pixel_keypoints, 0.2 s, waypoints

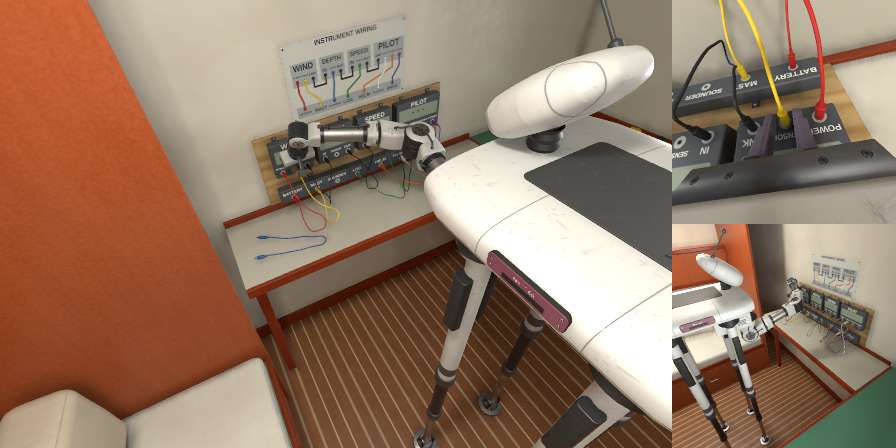R -144 -200 1278, -13 32 94, -89 37 -25, 24. Base. Camera 1705, -11 -72 -68

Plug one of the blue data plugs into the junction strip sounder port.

R462389484466412486454418485 B500500500
